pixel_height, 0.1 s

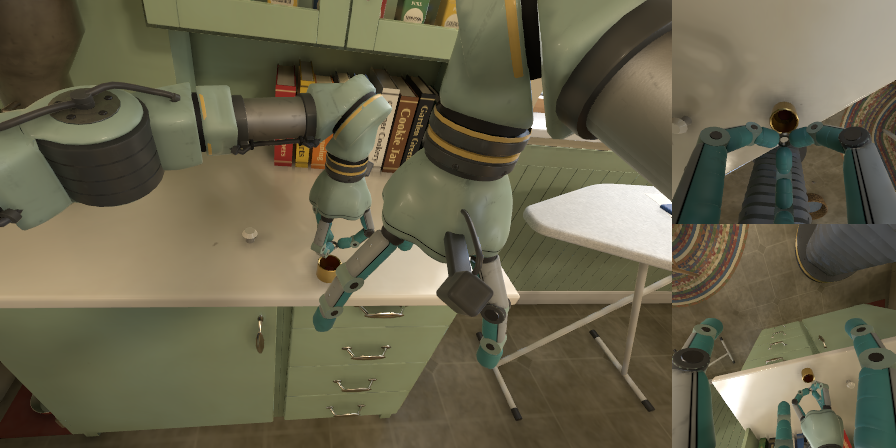R 99 249 202, 0 100 0, -78 0 63, 142, tips 0 -82 147, 71 41 147, -71 41 147. L 48 406 427, 0 100 0, 100 0 3, 13, tips 0 15 132, 13 -7 132, -12 -7 132. Camera 478, 8 64 77, 99 -13 0

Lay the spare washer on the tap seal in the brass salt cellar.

R405296229500500500500 L333245072501500500487t500498499i497502498m503502498
